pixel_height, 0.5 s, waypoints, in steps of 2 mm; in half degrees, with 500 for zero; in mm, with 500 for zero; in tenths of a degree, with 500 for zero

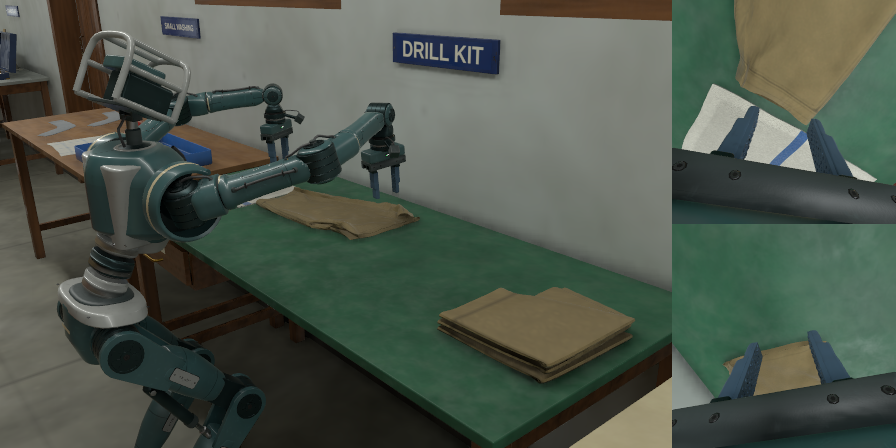R 113 561 1739, 6 100 4, -86 8 -51, 52. L -203 567 2134, 4 100 1, -53 3 -85, 55. Base. Camera 1519, -1 35 94, 100 4 0

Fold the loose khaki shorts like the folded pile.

R385191479503539501503 L283164473501469496500 B500500500
